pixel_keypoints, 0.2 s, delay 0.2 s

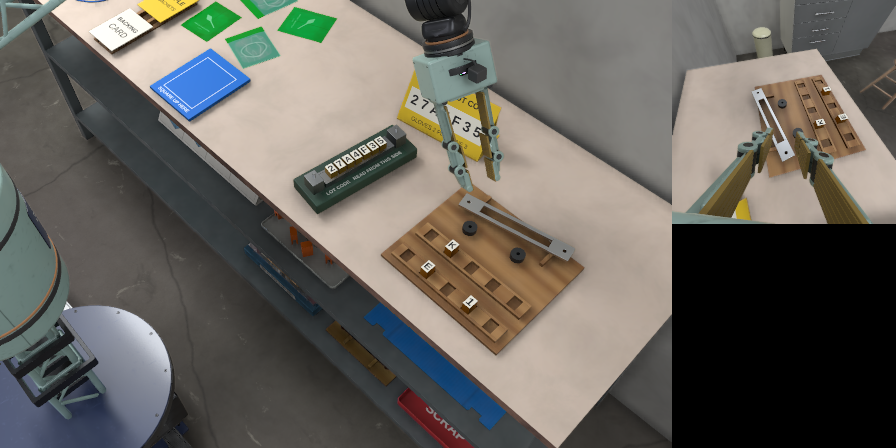R 269 -98 1337, 29 87 39, -92 36 -13, 44. Base. Camera 1986, -3 -57 -82

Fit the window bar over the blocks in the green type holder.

R651390488684450501667483487 B500500500
